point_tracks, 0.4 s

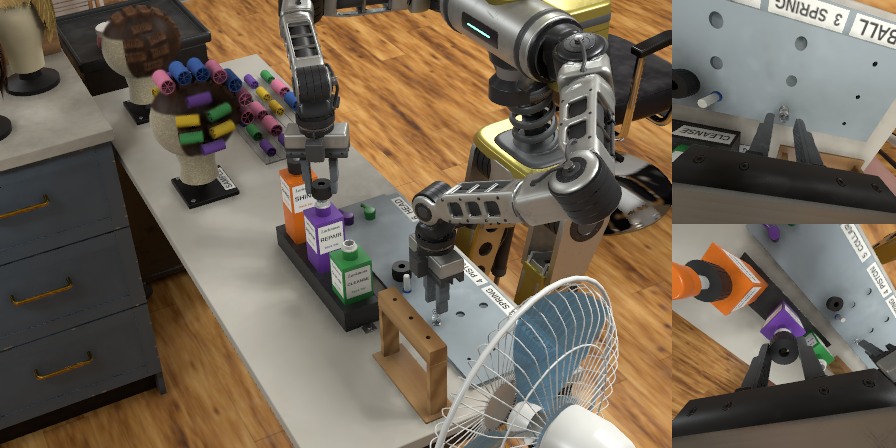R -27 -70 1835, 7 82 57, 99 0 -13, 36. L 179 137 1784, 7 82 57, 43 49 -76, 28. Base. Camera 1979, -7 -82 -57
0: (315.4, 127.8, 1.767)
1: (305.6, 185.0, 1.839)
2: (335.6, 184.9, 1.832)
10: (434.8, 245.4, 1.716)
11: (442.3, 307.1, 1.766)
12: (428.7, 292.5, 1.802)
base: (0.000, 0.000, 0.000)

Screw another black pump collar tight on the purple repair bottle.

0: (315.7, 136.6, 1.777)
1: (307.4, 193.1, 1.848)
2: (334.1, 193.1, 1.842)
10: (434.8, 245.5, 1.716)
11: (442.4, 307.2, 1.766)
12: (428.8, 292.6, 1.802)
